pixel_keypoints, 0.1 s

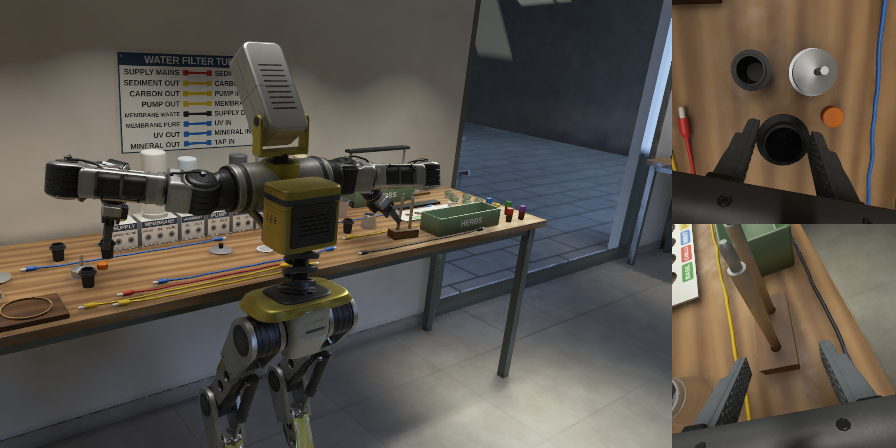R 207 -25 2171, 56 61 56, 48 31 -82, 66. L -654 52 1678, -23 94 24, -36 -31 88, 47. Base. Camera 727, 7 -95 -31

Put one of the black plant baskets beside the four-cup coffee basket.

R538457500 L277480505272534503271544507 B500500500
